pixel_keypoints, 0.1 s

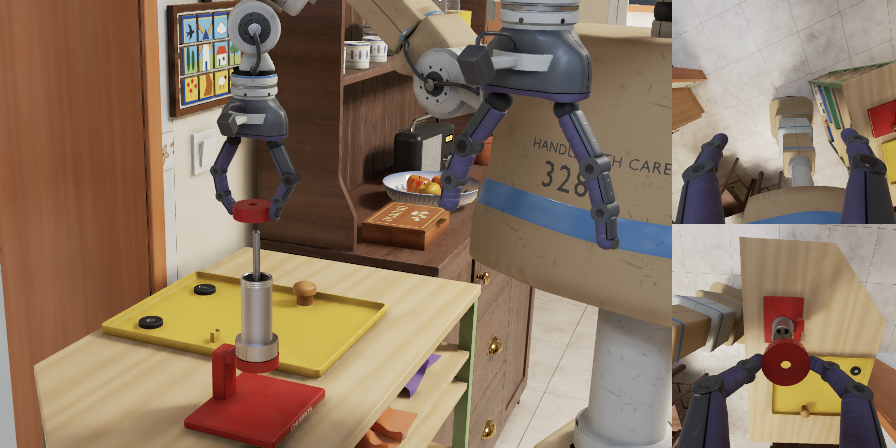R -108 -23 1219, -2 96 29, -92 -13 37, 45, tips 0 -29 146, 0 33 146. L 152 -10 745, -2 96 28, -72 -21 66, 126, tips 0 75 146, 0 -74 147. Base. Camera 633, 2 -96 -28

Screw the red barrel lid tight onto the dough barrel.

R418361504436497505402490501t500525492i500465487 L697259500612455500766509500 B500500500
